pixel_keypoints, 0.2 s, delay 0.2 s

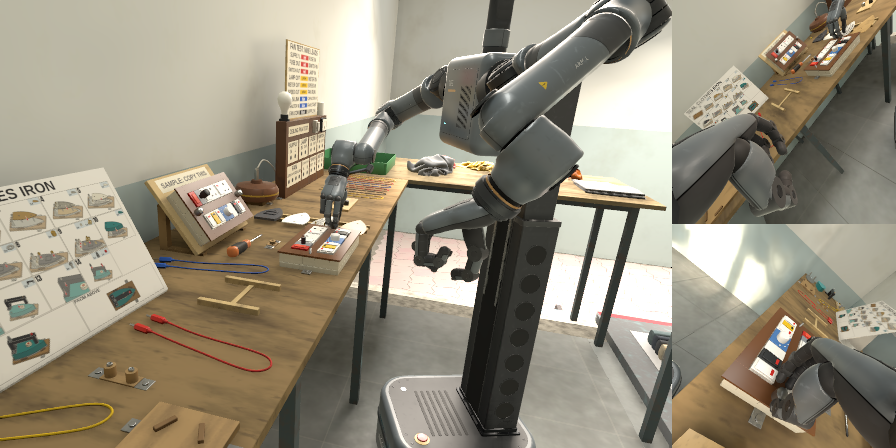R -2 -11 1344, -7 95 31, -29 28 -91, 23, tips 17 27 123, 25 66 125, 6 66 125, -13 40 66. L 158 78 656, -6 95 30, 83 22 -52, 11, tips 17 -27 108, 26 -66 109, 6 -44 75, -13 -40 67. Base. Camera 463, 6 -95 -30

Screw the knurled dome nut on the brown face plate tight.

R500435502494489503501496499t500500500i500500500m500500500r500499499 L616460499t500500500i500500500m500500500r500500500 B500500500
